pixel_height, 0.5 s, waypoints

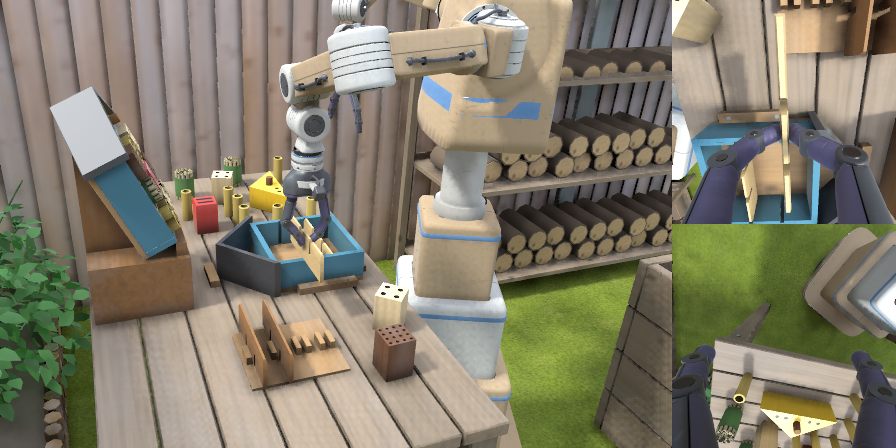R 46 523 1746, 0 100 0, 53 0 -85, 126, tips 0 -74 146, 0 74 147. L -34 571 1107, 1 100 -2, -94 0 -35, 1, tips 0 10 145, 0 -8 146. Base. Camera 715, 2 44 90, 100 -4 0

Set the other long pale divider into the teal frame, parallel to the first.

R344120191500500500500i500500500 L291210135498500499499t500488494i500518490 B500500500
